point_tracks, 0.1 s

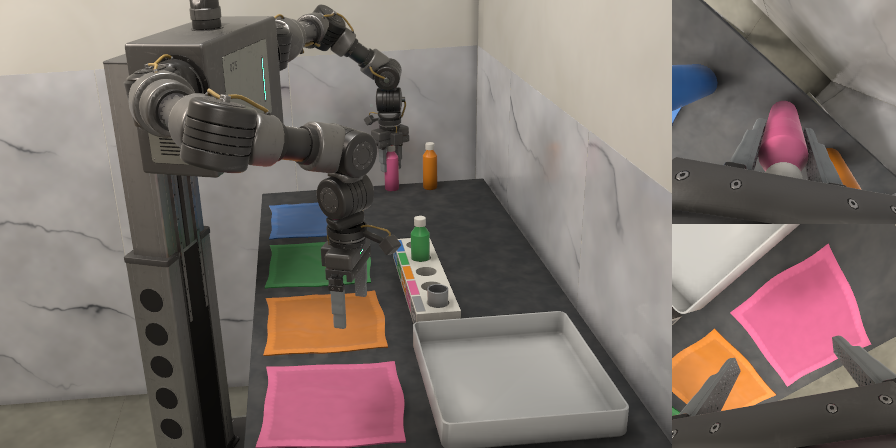R 26 143 1422, 5 92 38, -32 37 -87, 110. L 168 -177 2470, 5 92 38, 85 -24 47, 43. Base. Camera 855, -5 -92 -38
0: (346.8, 241.6, 1.376)
1: (360.8, 287.6, 1.478)
2: (338.0, 321.6, 1.365)
10: (388.9, 127.2, 2.424)
11: (398.2, 163.0, 2.485)
12: (381.4, 167.2, 2.456)
base: (0.000, 0.000, 0.000)

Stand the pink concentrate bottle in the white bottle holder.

0: (346.7, 241.6, 1.376)
1: (360.7, 287.5, 1.478)
2: (337.9, 321.5, 1.365)
10: (388.8, 121.4, 2.416)
11: (397.9, 157.4, 2.476)
12: (381.7, 161.5, 2.448)
